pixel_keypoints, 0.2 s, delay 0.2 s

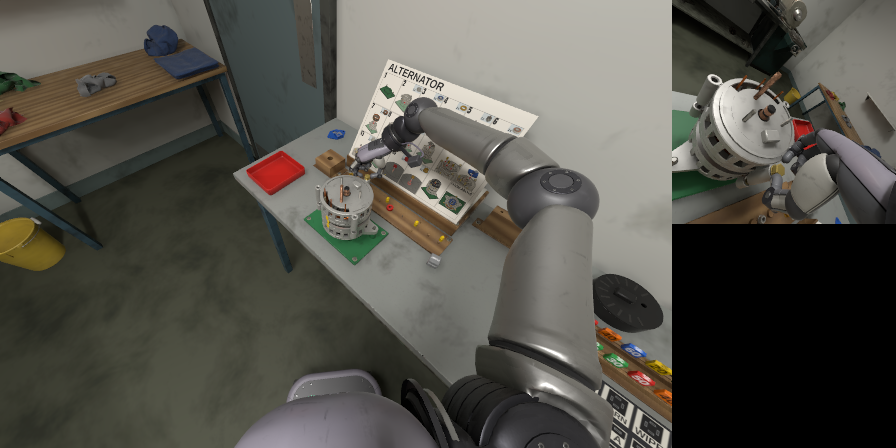R 82 -125 654, 1 58 81, -99 -11 8, 9, tips 15 24 91, 14 55 92, 6 37 62, -9 34 55. Base. Head -6 54. Camera 612, 0 -58 -81

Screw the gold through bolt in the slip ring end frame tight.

R534372499534430500526429499t500499500i501492500m500500500r500500499 B500500500
